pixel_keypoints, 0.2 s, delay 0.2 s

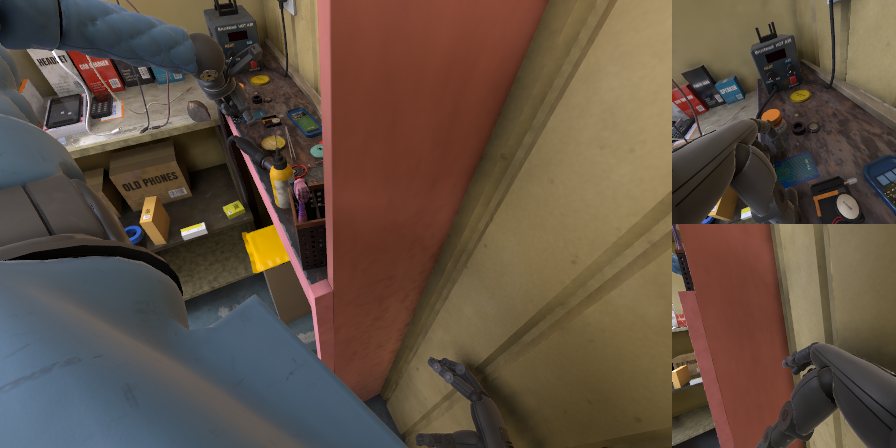R 161 299 527, -67 5 74, 33 -88 35, 96, tips 17 -13 122, 29 106 123, 6 107 125, -18 107 121. L -213 -257 752, 29 53 80, 53 61 -59, 34, tips 18 -13 109, 27 -81 109, 6 -45 70, -13 -41 63. Camera 1386, 0 -65 -76

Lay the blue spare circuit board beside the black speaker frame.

R669809500586819500601709500 L377255468411333475404321470t499500500i500503500m500500503r500501503
